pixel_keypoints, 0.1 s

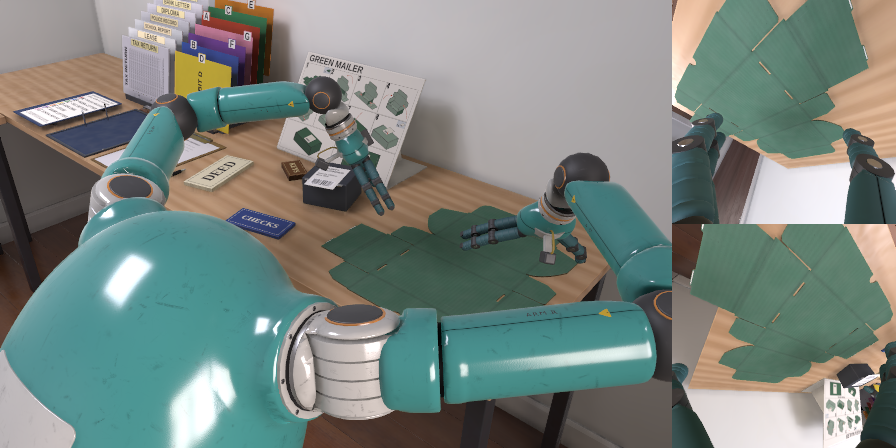R 326 51 1056, -11 50 86, -99 -16 -3, 126, tips 0 -102 125, 12 103 129, -12 103 129. L 89 -65 1247, 49 79 38, -8 -40 91, 126, tips 0 75 145, 12 -74 147, -12 -74 147. Base. Camera 1487, 0 -86 -51

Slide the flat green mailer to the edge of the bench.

R710490500t500500499i500500500m500500500 L518385499540439500554473500
